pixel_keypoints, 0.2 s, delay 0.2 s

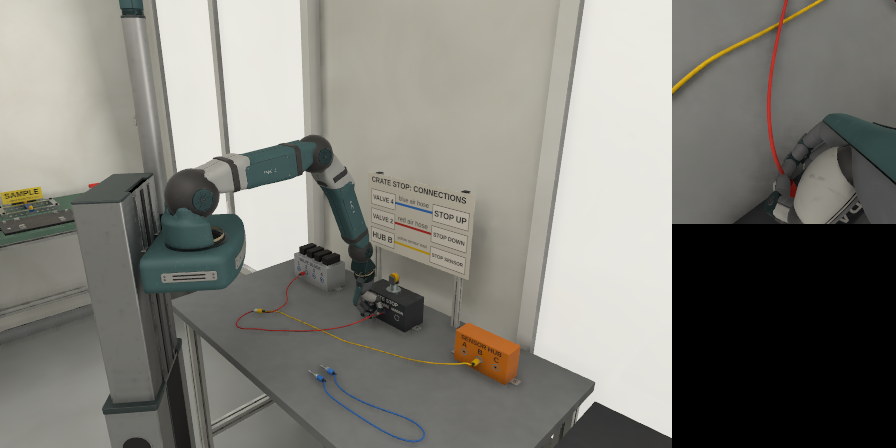R 135 294 1504, 65 76 5, -59 46 67, 0, tips 19 39 104, 19 54 106, 6 43 66. Base. Camera 1625, -1 -94 -33

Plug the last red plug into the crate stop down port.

R519592503545633503541636503t501515491i503484490m500501496 B500500500
